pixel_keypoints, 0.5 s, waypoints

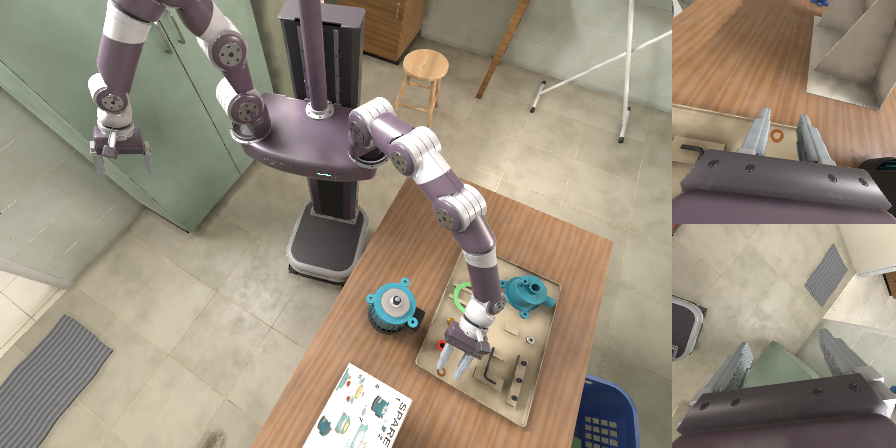R -567 -147 819, -33 61 72, -85 13 -50, 94. L 308 393 825, -37 90 22, -88 -41 23, 38. Base. Camera 1004, -3 -45 -89

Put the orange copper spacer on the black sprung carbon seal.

R283363500 L624666564595710561615726561 B500500500
